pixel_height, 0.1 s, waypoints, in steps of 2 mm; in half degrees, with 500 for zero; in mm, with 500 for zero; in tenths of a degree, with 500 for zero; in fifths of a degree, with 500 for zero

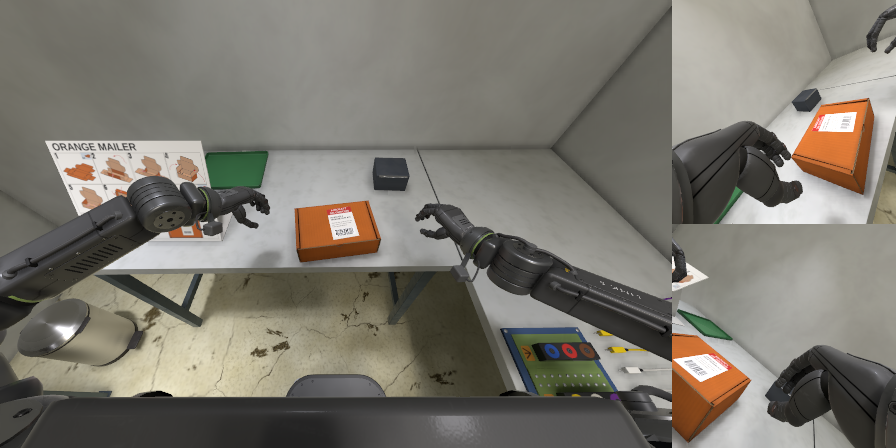R 206 420 331, -33 81 49, -25 -57 78, 18, tips 12 24 105, 17 54 106, 3 55 105, -10 55 102, -23 57 92. L -181 408 343, 25 96 10, -45 21 -87, 27, tips 13 -19 104, 18 -59 105, 3 -59 105, -10 -60 102, -24 -61 92. Base. Head 0 52. Camera 1450, 0 78 62, 100 0 0

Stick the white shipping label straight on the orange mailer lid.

done
